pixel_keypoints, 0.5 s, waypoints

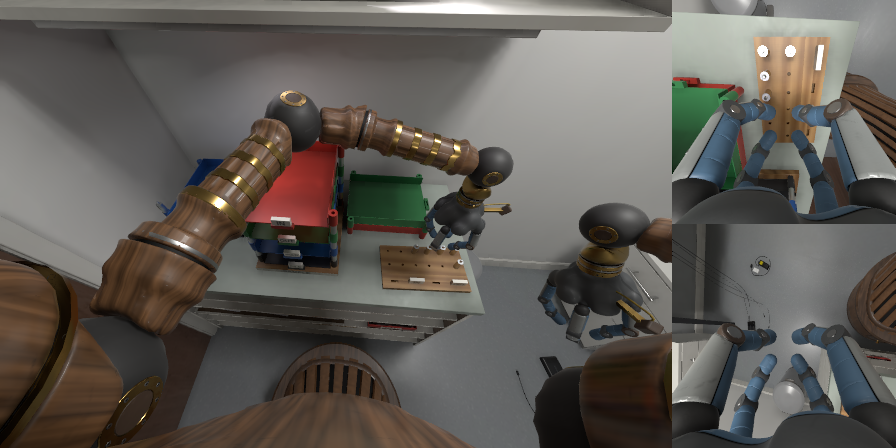R 578 242 535, 27 85 45, -60 -22 77, 38, tips 0 -29 179, 29 0 179, 0 29 179, -29 0 179. L 334 48 699, 4 60 80, 67 58 -46, 39, tips 0 29 178, 30 0 179, 0 -29 179, -30 0 179. Base. Head 5 54. Camera 769, 0 -59 -81

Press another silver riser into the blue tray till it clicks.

R751596500757660500723639500t500499500i500500500m499501500r499500500 L646516583638555572619536573t500500500i500500500m500500500r500500500
